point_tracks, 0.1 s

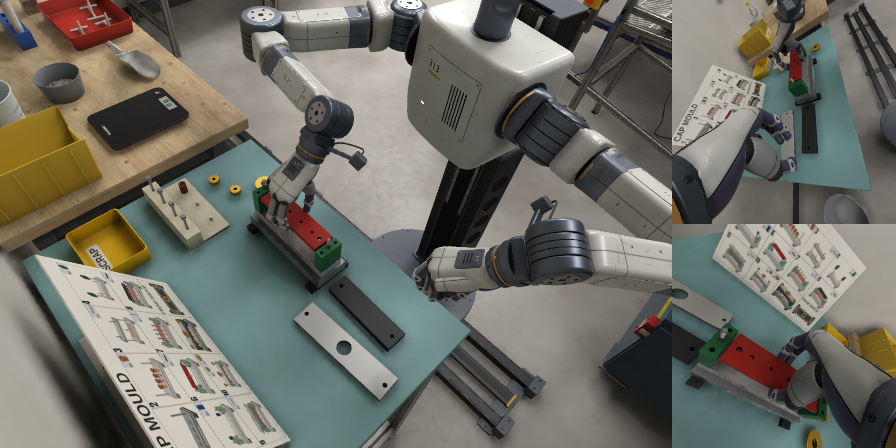R -88 -18 938, -5 61 79, -74 51 -44, 45, tips 15 14 124, 24 74 125, 7 74 125, -10 43 56, -22 42 51. L 178 109 744, -5 61 79, 93 32 -19, 28, tips 15 -25 124, 23 -69 126, 6 -68 126, -10 -40 66, -22 -39 60. Base. Camera 1709, 5 -61 -79
0: (291.4, 174.7, 0.843)
1: (305.1, 207.0, 0.952)
2: (281.1, 222.6, 0.924)
3: (0.015, 0.014, 0.124)
4: (0.024, 0.074, 0.125)
5: (0.007, 0.074, 0.125)
6: (-0.010, 0.043, 0.056)
7: (-0.022, 0.042, 0.051)
10: (461.5, 248.0, 0.649)
11: (456.2, 293.8, 0.739)
12: (428.0, 283.5, 0.749)
13: (0.015, -0.025, 0.124)
14: (0.023, -0.069, 0.126)
15: (0.006, -0.068, 0.126)
16: (-0.010, -0.040, 0.066)
17: (-0.022, -0.039, 0.060)
base: (0.000, 0.000, 0.000)

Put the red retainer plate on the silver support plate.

0: (291.5, 176.9, 0.848)
1: (302.4, 210.5, 0.954)
2: (284.0, 222.5, 0.932)
3: (0.016, 0.031, 0.121)
4: (0.023, 0.066, 0.124)
5: (0.006, 0.067, 0.123)
7: (-0.021, 0.041, 0.051)
10: (461.6, 247.9, 0.649)
11: (456.2, 293.7, 0.739)
12: (428.1, 283.4, 0.749)
17: (-0.021, -0.039, 0.060)
